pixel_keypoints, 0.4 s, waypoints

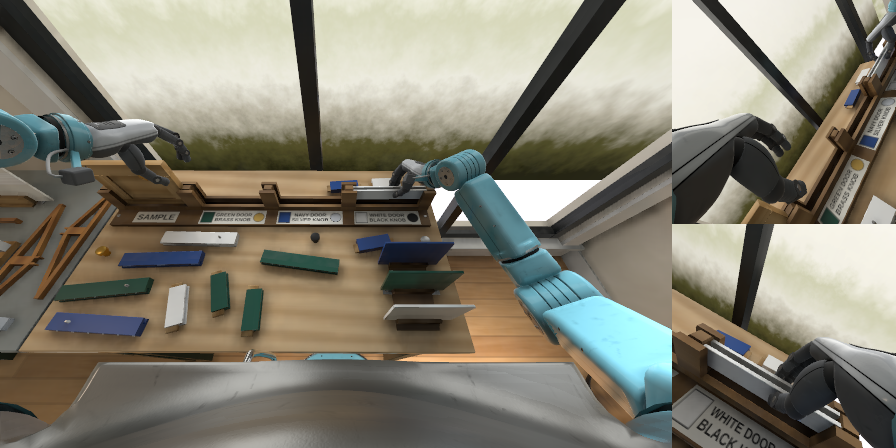R 174 -100 659, -30 50 81, 0 -85 53, 14, tips 15 31 124, 24 60 125, 7 60 125. L -338 -117 463, 8 39 92, -37 87 -33, 48, tips 15 -15 124, 24 -78 126, 6 -78 125. Base. Head 0 56. Camera 571, 0 -56 -83

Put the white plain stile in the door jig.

R579416542557461542555453530t502520493i498490496m499491495 L280344500328432502345398498t500500500i500500500m500500500 B500500500
